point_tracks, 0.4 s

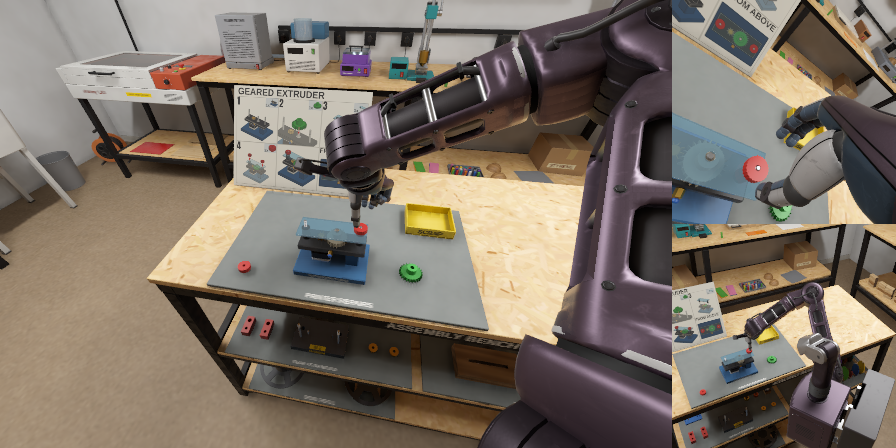R 51 -23 513, 1 74 67, 43 -61 67, 48, tips 12 9 105, 20 69 105, 5 69 105, -8 34 56, -18 33 50. Base. Head -24 42. Camera 492, 0 -75 -67
0: (366.2, 153.6, 0.432)
1: (354.9, 221.7, 0.490)
2: (367.8, 201.3, 0.535)
3: (0.012, 0.009, 0.105)
4: (0.020, 0.069, 0.105)
5: (0.005, 0.069, 0.105)
6: (-0.008, 0.034, 0.056)
7: (-0.018, 0.033, 0.050)
base: (0.000, 0.000, 0.000)
head: (-0.413, 0.729)

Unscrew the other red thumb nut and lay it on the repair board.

0: (364.4, 170.2, 0.454)
1: (351.6, 230.4, 0.518)
2: (368.3, 215.8, 0.550)
3: (0.012, 0.014, 0.105)
4: (0.020, 0.064, 0.105)
5: (0.005, 0.064, 0.105)
6: (-0.008, 0.034, 0.055)
7: (-0.017, 0.033, 0.049)
head: (-0.411, 0.730)
